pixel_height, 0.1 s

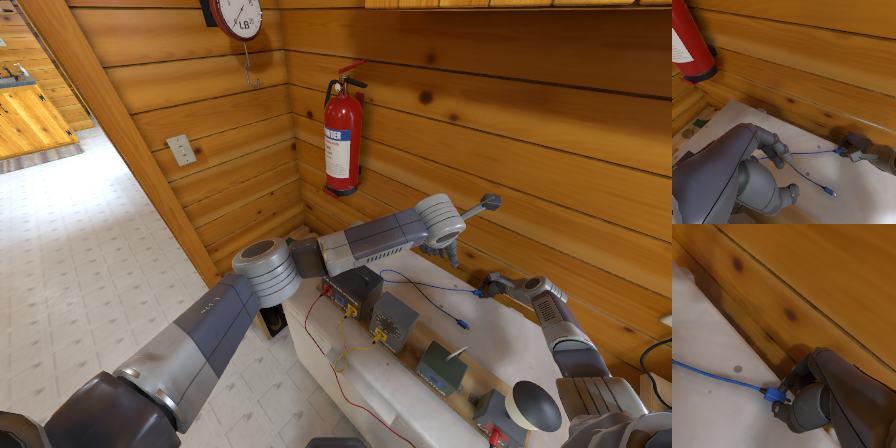R 516 738 450, -22 97 6, 35 2 94, 0, tips 15 36 124, 16 58 125, 7 44 68, -10 40 60, -21 40 54. L 283 452 375, 50 85 -17, 5 -22 -97, 26, tips 15 -26 125, 24 -67 125, 6 -68 126, -10 -40 66, -22 -39 60. Base. Head 0 42. Camera 766, 0 67 74, 100 0 0

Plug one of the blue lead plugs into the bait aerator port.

R481291039500499499501t502517494i503483494m500500497r500501497l500501498 L448257314497499499501t500500500i500500500m500500500r500500500l500500500 B500500500 E500500
